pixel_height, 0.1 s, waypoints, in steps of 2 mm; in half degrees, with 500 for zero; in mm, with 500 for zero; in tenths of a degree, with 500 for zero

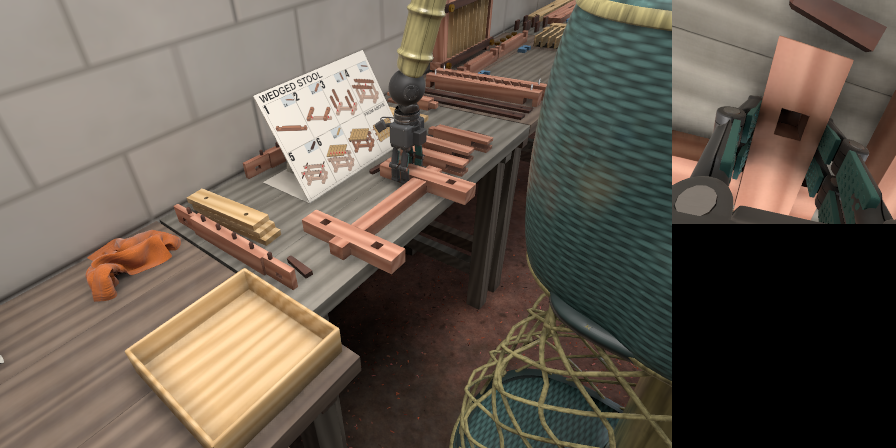R 132 609 1054, 0 100 1, 67 0 74, 50. Base. Camera 1438, -6 59 81, 100 10 0

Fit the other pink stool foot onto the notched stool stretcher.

R406171414500500501490 B500500500
